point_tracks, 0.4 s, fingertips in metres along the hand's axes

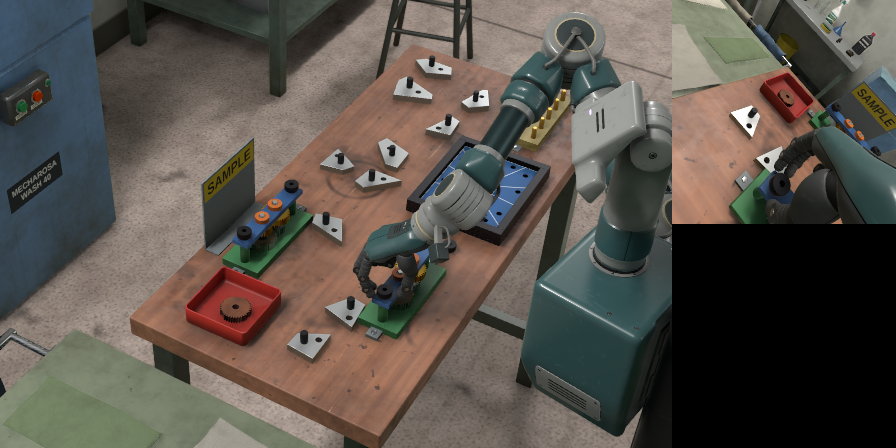R 82 106 1825, -2 77 64, -98 -15 15, 32, tips 15 23 124, 24 70 126, 7 71 126, -10 40 66, -21 39 60. Base. Camera 1347, 3 -76 -65
0: (388.7, 232.2, 1.748)
1: (400.9, 290.8, 1.821)
2: (369.3, 285.8, 1.829)
3 thumb: (0.015, 0.023, 0.124)
4 index: (0.024, 0.070, 0.126)
5 middle: (0.007, 0.071, 0.126)
6 ring: (-0.010, 0.040, 0.066)
7 little: (-0.021, 0.039, 0.060)
base: (0.000, 0.000, 0.000)

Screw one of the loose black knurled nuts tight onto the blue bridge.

0: (388.3, 230.3, 1.750)
1: (395.0, 285.1, 1.830)
2: (373.0, 289.0, 1.821)
3 thumb: (0.015, 0.030, 0.125)
4 index: (0.024, 0.063, 0.126)
5 middle: (0.007, 0.064, 0.126)
